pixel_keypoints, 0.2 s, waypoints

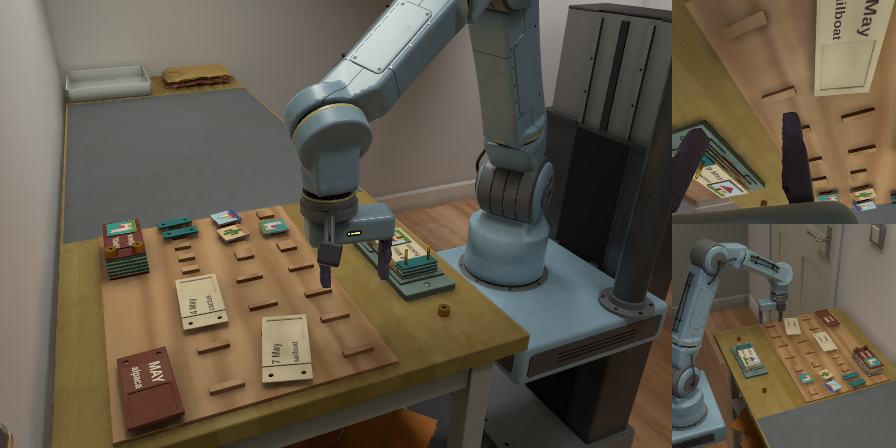R -7 66 716, 1 89 45, -97 11 -21, 65. Camera 1247, -1 -89 -45

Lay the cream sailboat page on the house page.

R454487449492616450422626454
